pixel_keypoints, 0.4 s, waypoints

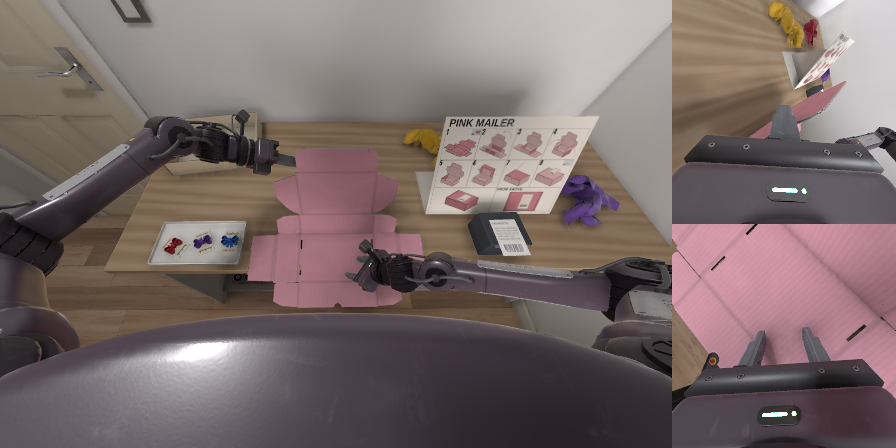R 59 134 716, -45 10 89, 59 -71 38, 52. L -102 -164 628, 83 5 56, 56 -3 -83, 0. Base. Head 0 60. Camera 1552, 0 -50 -87

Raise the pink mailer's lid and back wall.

R542568508511580504525550509 L407424374461440384456443398 B500500500
